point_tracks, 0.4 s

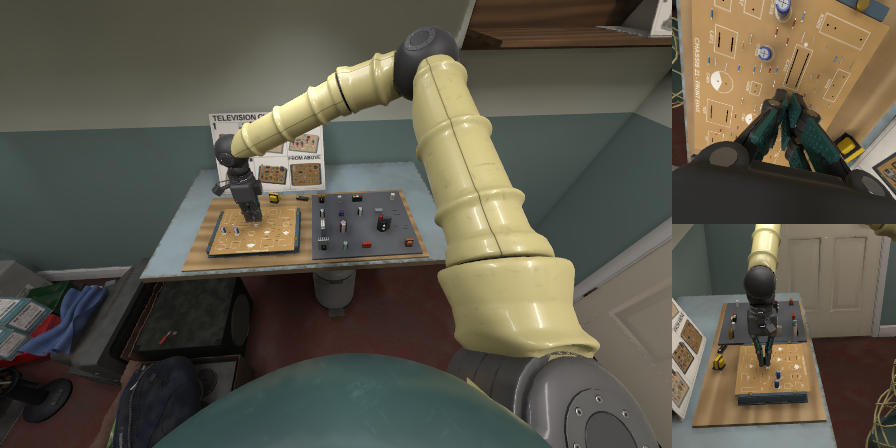R -271 -28 799, -1 70 71, -11 -71 70, 6. Camera 628, 0 -70 -72
0: (242.7, 185.0, 0.713)
1: (251.9, 217.3, 0.790)
2: (252.9, 212.0, 0.808)

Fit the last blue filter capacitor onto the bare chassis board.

0: (243.4, 186.4, 0.716)
1: (252.6, 217.9, 0.795)
2: (253.4, 213.7, 0.809)
